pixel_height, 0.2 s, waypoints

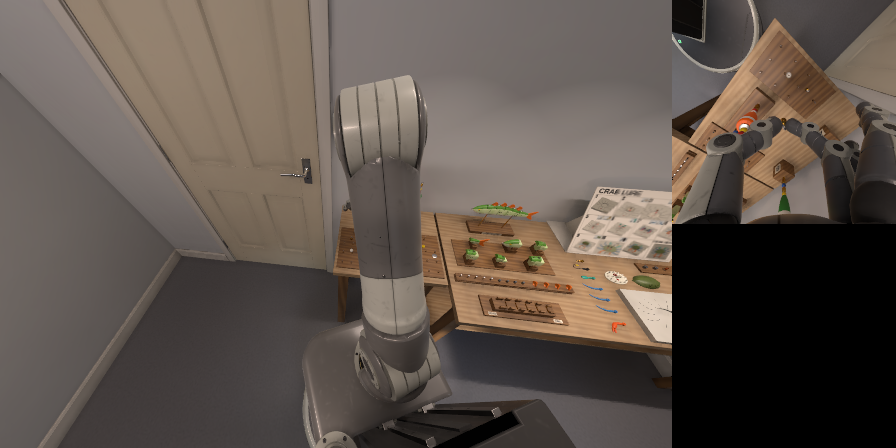R 119 667 567, -1 100 2, -53 -2 85, 4, tips 0 -15 176, 30 101 173, 0 12 178, -30 100 173. Camera 871, 0 77 64, 100 0 0

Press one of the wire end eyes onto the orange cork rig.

R368217224500517500496t500504498i500500500m500492497r500501500
